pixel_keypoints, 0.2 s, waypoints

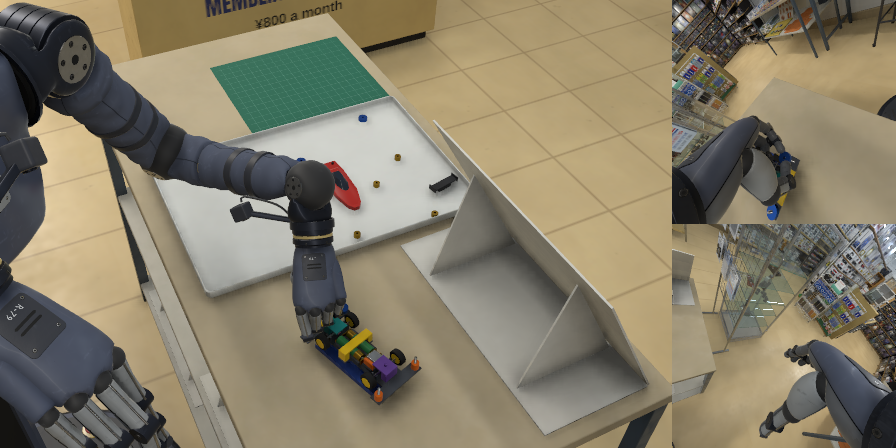R -190 149 623, 0 71 70, 91 30 -30, 96, tips 15 -12 123, 21 106 124, 4 106 125, -13 107 122, -28 104 102. L -43 157 1206, -1 71 70, -10 -70 71, 5, tips 18 -32 107, 18 -60 108, 6 -44 64, -10 -41 58, -22 -41 52. Base. Camera 1010, 0 -71 -70

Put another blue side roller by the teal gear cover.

R222637500t500500500 L469580508470650505471666509t500498498i501504498m500500500r500500500l501501501 B500500500
